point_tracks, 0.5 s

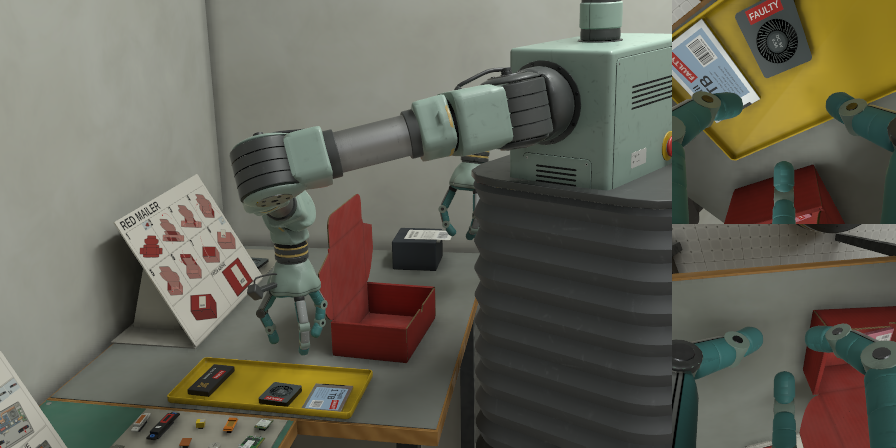R 280 16 1945, -11 99 10, -72 -1 -70, 38, tips 0 -27 146, 23 13 147, -23 14 146. L -69 205 1616, 5 96 28, -97 -2 26, 70, tips 0 44 147, 37 -22 147, -37 -21 146. Base. Camera 1520, -5 -96 -28
0: (471.4, 175.2, 1.933)
1: (472.4, 230.4, 1.965)
2: (456.0, 230.2, 1.925)
3: (0.000, -0.027, 0.146)
4: (0.023, 0.013, 0.147)
5: (-0.023, 0.014, 0.146)
10: (292.2, 273.8, 1.583)
11: (272.9, 335.5, 1.628)
12: (320.9, 338.1, 1.605)
13: (0.000, 0.044, 0.147)
14: (0.037, -0.022, 0.147)
15: (-0.037, -0.021, 0.146)
base: (0.000, 0.000, 0.000)

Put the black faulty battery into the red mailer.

0: (471.5, 175.3, 1.933)
1: (472.5, 230.4, 1.966)
2: (455.9, 230.3, 1.925)
10: (222.0, 283.2, 1.602)
11: (204.8, 343.1, 1.650)
12: (250.4, 347.2, 1.622)
13: (0.000, 0.043, 0.147)
15: (-0.038, -0.022, 0.146)
